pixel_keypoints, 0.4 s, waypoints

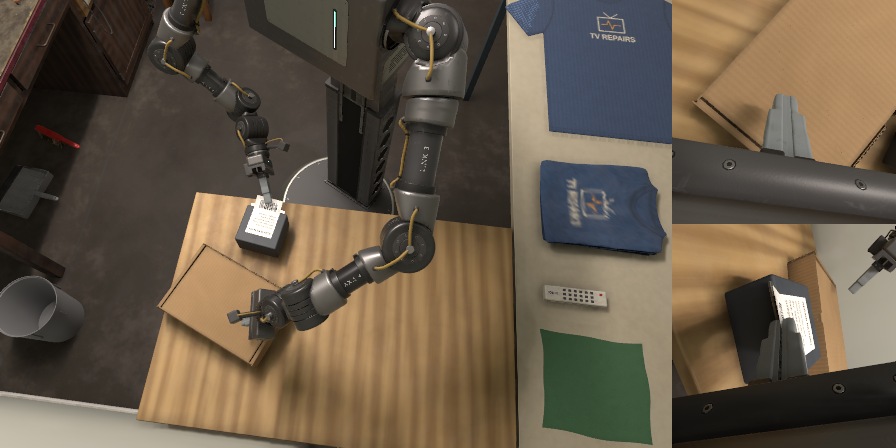R -192 -70 1337, 23 97 -5, -10 -2 -100, 0. L -220 241 1162, -53 32 78, 0 -92 38, 0. Base. Camera 1295, 1 -39 -92

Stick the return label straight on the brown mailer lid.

R421374453431438450429438456 L431631500 B500500500
